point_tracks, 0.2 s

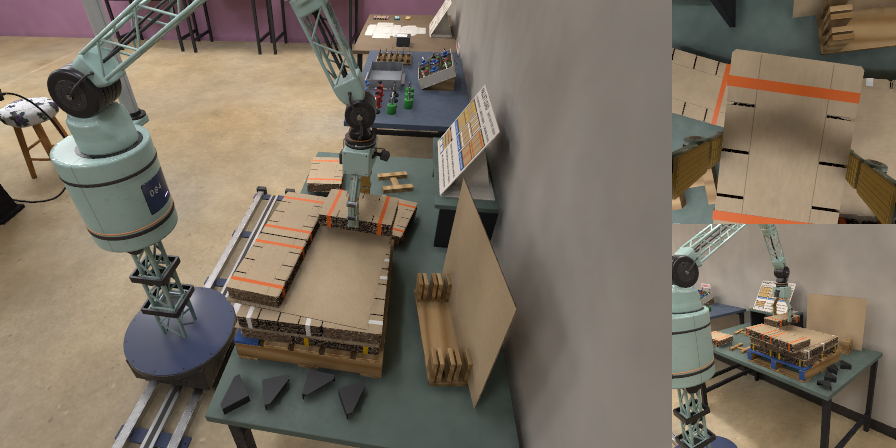R 77 -49 1321, 3 78 63, -28 61 -74, 150. Base. Camera 1055, -3 -78 -63
0: (359.0, 176.8, 1.246)
1: (364.3, 193.6, 1.384)
2: (352.1, 223.9, 1.257)
base: (0.000, 0.000, 0.000)

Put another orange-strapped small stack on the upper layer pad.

0: (357.5, 183.2, 1.262)
1: (362.7, 199.6, 1.397)
2: (351.6, 228.8, 1.277)
